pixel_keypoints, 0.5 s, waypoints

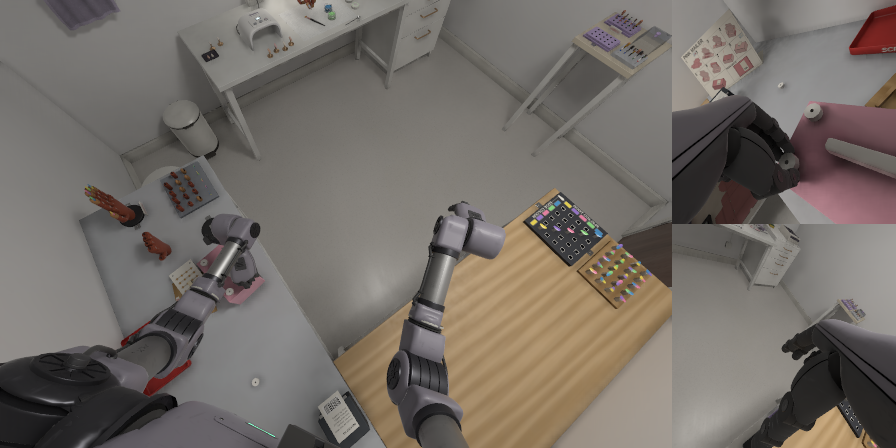R 337 7 788, 0 36 93, 38 -86 34, 96, tips 15 -12 123, 26 105 124, 5 106 125, -16 106 122, -40 102 103. L -309 178 918, 0 36 93, -18 -92 36, 17, tips 15 -29 124, 22 -60 125, 5 -61 125, -11 -40 64, -27 -38 58. Base. Camera 1052, 0 -36 -93

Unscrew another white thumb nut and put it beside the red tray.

R631477500 L398565500409573495412578505t501485496i499507498m500507497r500500494l500500497 B500500500
